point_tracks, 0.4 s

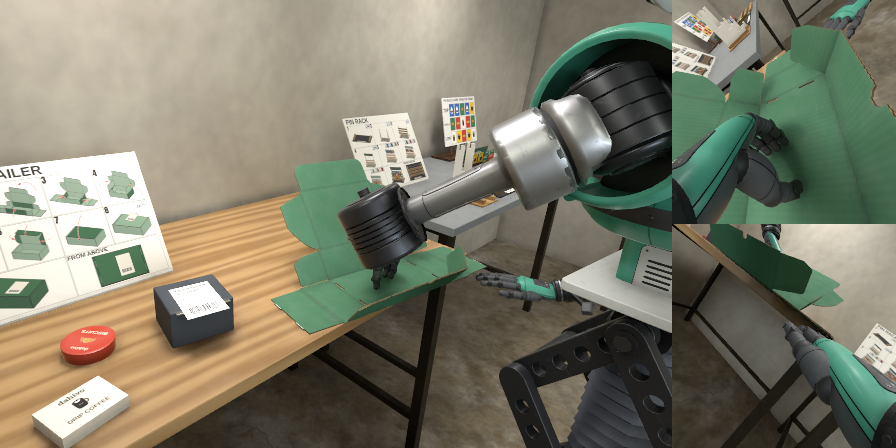R 450 230 1214, -61 68 41, -75 -66 -4, 30, tips 55 104 74, 27 144 97, 4 153 102, -17 145 97, -40 123 85. L 114 131 1088, -5 93 38, -55 29 -79, 50, tips 16 -14 124, 21 -79 125, 4 -79 125, -13 -80 122, -27 -82 109. Base. Camera 1308, 6 -93 -36
0: (537.6, 280.9, 1.165)
1: (508.9, 314.6, 1.215)
2: (495.3, 302.7, 1.213)
3: (0.055, 0.104, 0.074)
4: (0.027, 0.144, 0.097)
5: (0.004, 0.153, 0.102)
6: (-0.017, 0.145, 0.097)
7: (-0.040, 0.123, 0.085)
10: (386.9, 231.8, 1.043)
11: (375.4, 283.2, 1.061)
12: (388.8, 272.0, 1.115)
13: (0.016, -0.014, 0.124)
14: (0.021, -0.079, 0.125)
15: (0.004, -0.079, 0.125)
16: (-0.013, -0.080, 0.122)
17: (-0.027, -0.082, 0.109)
base: (0.000, 0.000, 0.000)

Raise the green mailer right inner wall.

0: (531.0, 261.1, 1.172)
1: (504.6, 297.0, 1.219)
2: (490.5, 285.8, 1.216)
3: (0.055, 0.104, 0.075)
4: (0.027, 0.143, 0.098)
5: (0.004, 0.153, 0.101)
10: (386.3, 236.1, 1.043)
11: (375.5, 287.2, 1.063)
12: (388.6, 276.0, 1.115)
13: (0.015, -0.016, 0.125)
17: (-0.027, -0.082, 0.110)
